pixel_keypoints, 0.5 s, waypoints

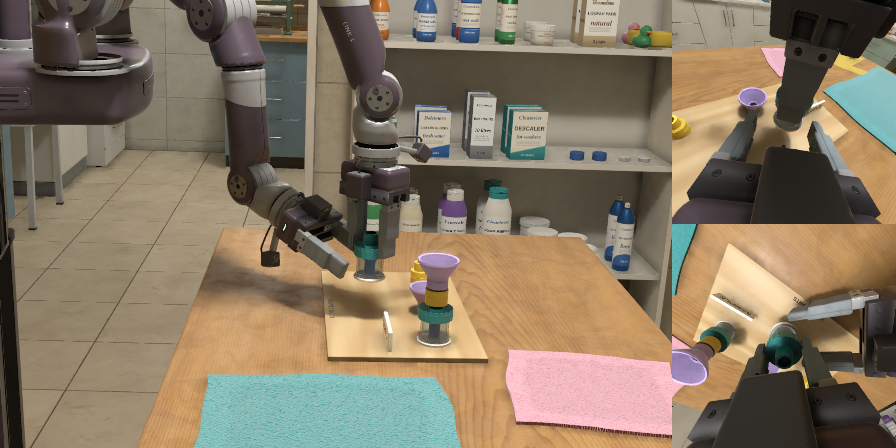R 53 31 1423, -3 96 28, -73 -21 65, 48. L 29 55 1454, 73 54 -41, -59 21 -78, 73. Base. Camera 538, 3 -96 -27

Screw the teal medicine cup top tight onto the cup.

R537467511548590513520575509 L436416519464506531499488530 B500501500
